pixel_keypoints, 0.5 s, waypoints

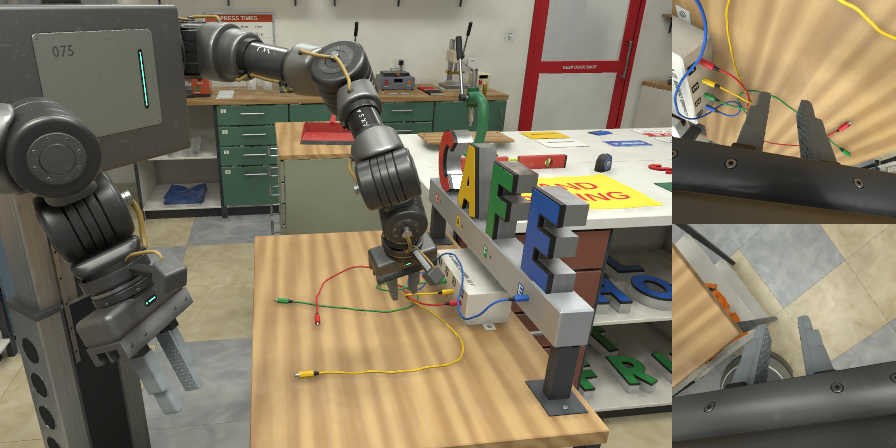R -168 179 577, 38 89 23, -31 36 -88, 28. L 125 122 1001, 10 67 73, -94 30 -14, 28. Base. Camera 637, 0 -93 -38

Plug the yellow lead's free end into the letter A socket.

R293601500 L545557514515637476525615508 B500500500
